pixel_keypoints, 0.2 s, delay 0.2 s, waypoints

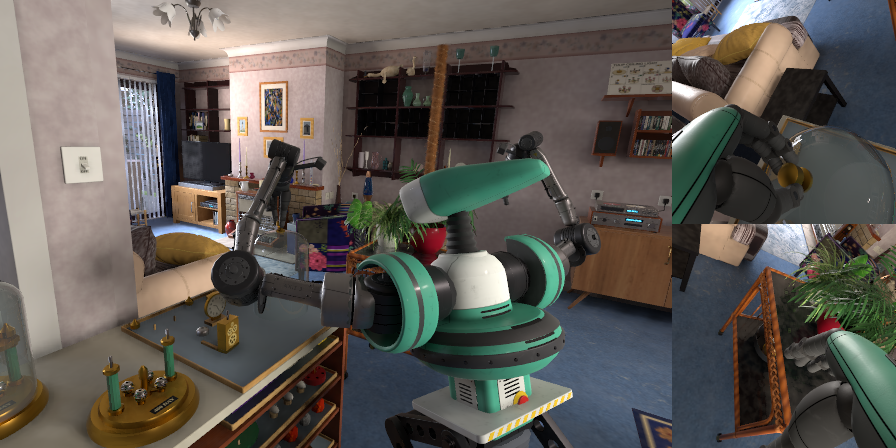R 526 -85 1253, -3 97 23, -47 -21 86, 96, tips 15 -12 123, 21 106 124, 4 106 125, -13 107 122, -28 104 102. L -157 -7 1045, -3 97 23, 37 22 -90, 15, tips 15 -32 124, 24 -62 125, 6 -62 125, -10 -43 56, -22 -42 51. Base. Camera 1332, 4 -97 -22

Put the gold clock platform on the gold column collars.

R657408499668465499639457500t500500500 L452435482453502490451499476t502478492i498509497m500510496r500500500l500500500 B500500500
